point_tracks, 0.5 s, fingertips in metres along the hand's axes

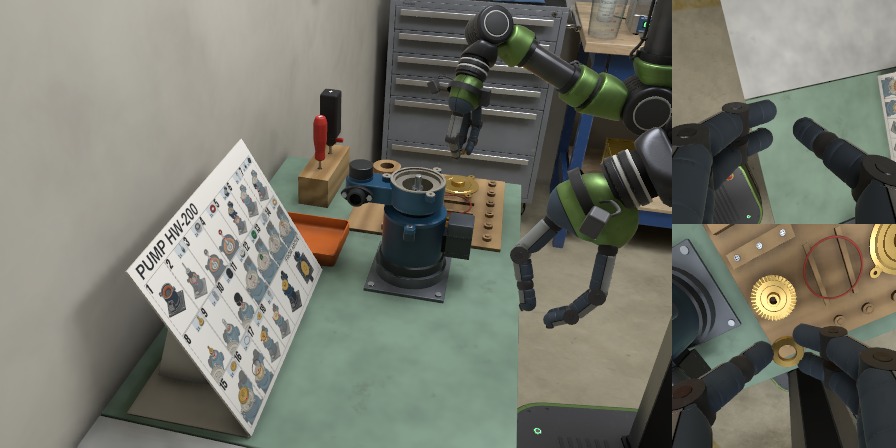R 249 -151 1323, -1 85 53, 56 -43 71, 15, tips 0 -16 145, 12 15 147, -12 17 146. L 226 89 721, -37 89 27, -83 -45 33, 13, tips 0 15 145, 12 -14 147, -12 -15 147. Base. Camera 740, 2 -85 -52
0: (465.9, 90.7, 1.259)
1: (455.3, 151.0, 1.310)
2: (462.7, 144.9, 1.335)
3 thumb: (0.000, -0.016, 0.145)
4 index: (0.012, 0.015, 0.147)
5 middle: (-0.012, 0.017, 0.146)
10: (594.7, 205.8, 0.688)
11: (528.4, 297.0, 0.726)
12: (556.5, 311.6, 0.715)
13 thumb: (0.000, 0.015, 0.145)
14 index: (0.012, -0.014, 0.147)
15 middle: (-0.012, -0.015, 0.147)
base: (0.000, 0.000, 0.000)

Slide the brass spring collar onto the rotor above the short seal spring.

0: (436.7, 86.7, 1.139)
1: (428.0, 151.9, 1.195)
2: (433.0, 148.1, 1.209)
3 thumb: (0.000, -0.013, 0.145)
4 index: (0.012, 0.012, 0.147)
5 middle: (-0.012, 0.015, 0.146)
10: (594.8, 205.9, 0.688)
11: (528.6, 297.1, 0.726)
12: (556.3, 311.6, 0.715)
13 thumb: (0.000, 0.015, 0.144)
15 middle: (-0.012, -0.016, 0.147)
